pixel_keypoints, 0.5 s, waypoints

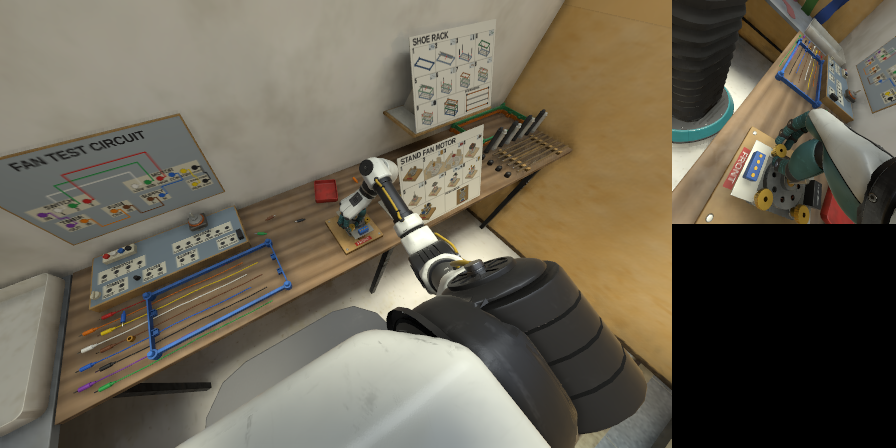R 58 5 800, 1 57 82, -89 38 -26, 17, tips 15 31 124, 24 63 126, 5 63 125, -9 41 57, -22 41 53. Base. Head -29 55. Camera 1553, 0 -57 -82

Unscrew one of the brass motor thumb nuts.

R517468497521506481510497513t499497500i500502500m500502500r499499503l501499503 B500500500
